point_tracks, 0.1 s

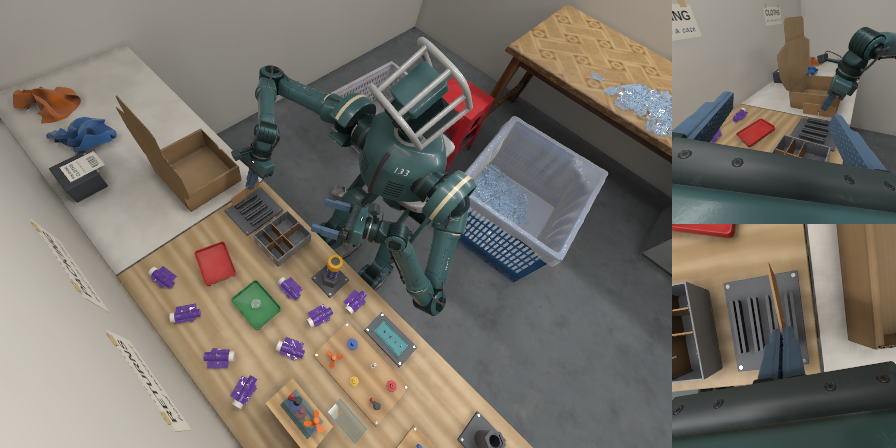R -291 -133 1185, -39 70 61, -74 -62 24, 1. L -36 -24 955, -95 -28 11, 26 -60 76, 110. Base. Camera 1098, 11 -48 -87
0: (258.1, 155.2, 1.112)
1: (251.4, 185.8, 1.182)
2: (247.1, 182.1, 1.187)
10: (363.9, 226.5, 0.942)
11: (328.3, 201.1, 1.005)
12: (314.4, 228.5, 0.906)
base: (0.000, 0.000, 0.000)

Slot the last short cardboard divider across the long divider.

0: (259.7, 153.7, 1.094)
1: (254.7, 185.9, 1.163)
2: (249.9, 182.8, 1.167)
10: (363.9, 226.5, 0.942)
11: (328.3, 201.1, 1.005)
12: (314.4, 228.6, 0.906)
